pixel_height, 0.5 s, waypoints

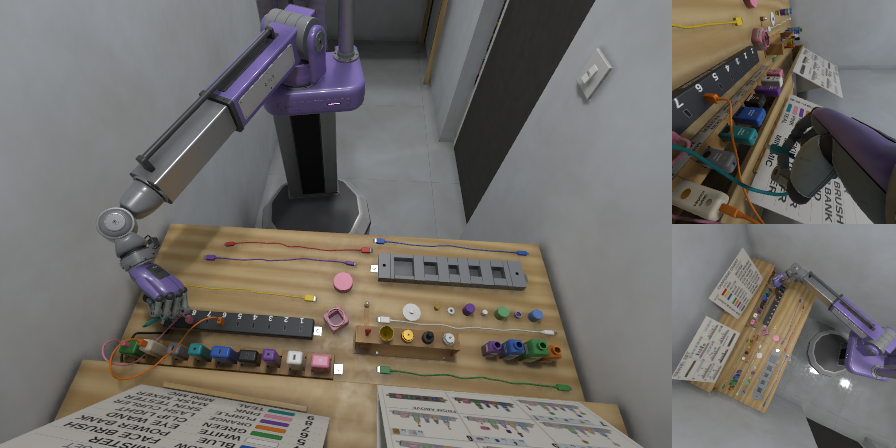R -381 705 214, -13 67 -73, 98 -5 -21, 0, tips 18 38 104, 19 55 103, 7 32 70, -8 29 64, -17 31 57. Base. Camera 891, -2 83 55, 100 2 0

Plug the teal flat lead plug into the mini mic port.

R162351131492494506501t501512492i502489492m500500500r500500499l501500500 B500500500
